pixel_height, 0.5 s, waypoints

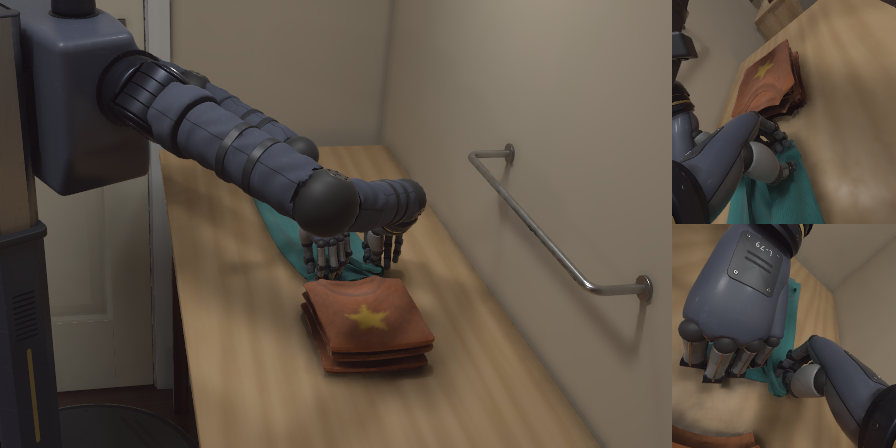R 132 841 1468, 0 100 2, -17 -2 99, 0, tips 13 57 117, 22 51 124, 3 58 127, -13 48 122, -28 51 109. L 24 845 1437, 1 100 -2, -53 2 85, 20, tips 15 -29 125, 21 -63 125, 4 -63 125, -12 -62 122, -28 -64 109. Camera 864, 3 46 89, 100 -7 0

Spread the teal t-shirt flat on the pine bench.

R372265023t507521485i497482490m502483491r500500500l500500500 L313272015500500500482t500490500i500510500m500509500r500510500l500510500
